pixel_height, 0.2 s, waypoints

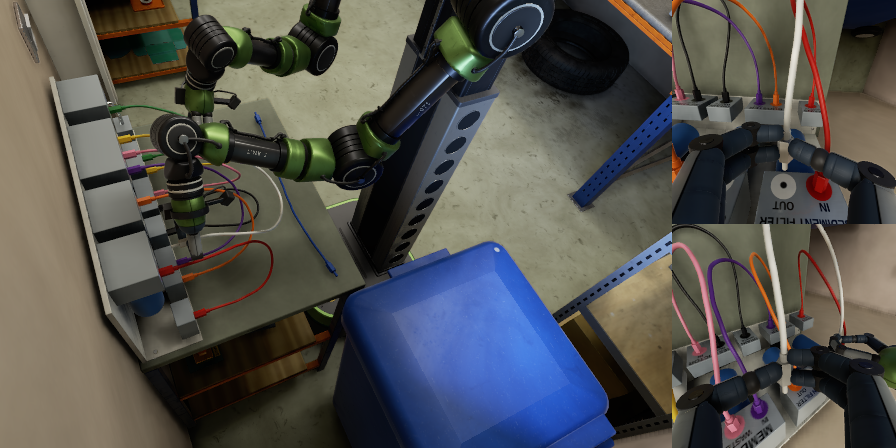R -188 801 652, -3 78 -62, 42 -55 -72, 4, tips 0 -10 126, 12 11 130, -12 12 131. L -178 841 462, -10 99 -4, 39 0 -92, 4, tips 0 12 126, 12 -8 131, -12 -10 131. Base. Camera 1084, 12 84 53, 99 -14 0

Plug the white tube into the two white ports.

R195153284500500500496t500514491i500486491m500484491 L184242243500500500496t500486492i500515490m500515490 B500500500
